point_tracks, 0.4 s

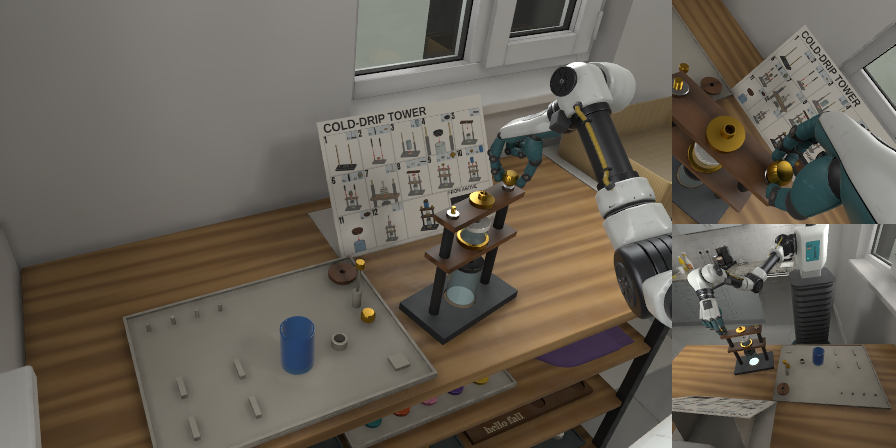R 317 -86 1055, -2 81 59, -76 -40 51, 24, tips 15 27 125, 24 66 126, 7 68 125, -10 40 66, -21 39 60. Base. Camera 825, 4 -80 -60
0: (524.4, 114.7, 0.984)
1: (521.4, 179.8, 1.044)
2: (499.0, 171.0, 1.067)
3: (0.015, 0.027, 0.125)
4: (0.024, 0.066, 0.126)
5: (0.007, 0.068, 0.125)
6: (-0.010, 0.040, 0.066)
7: (-0.021, 0.039, 0.060)
base: (0.000, 0.000, 0.000)

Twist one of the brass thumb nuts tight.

0: (525.5, 114.0, 0.984)
1: (517.7, 176.1, 1.052)
2: (502.4, 173.3, 1.058)
3: (0.015, 0.036, 0.123)
4: (0.023, 0.059, 0.124)
5: (0.006, 0.064, 0.125)
6: (-0.010, 0.040, 0.064)
7: (-0.021, 0.039, 0.058)
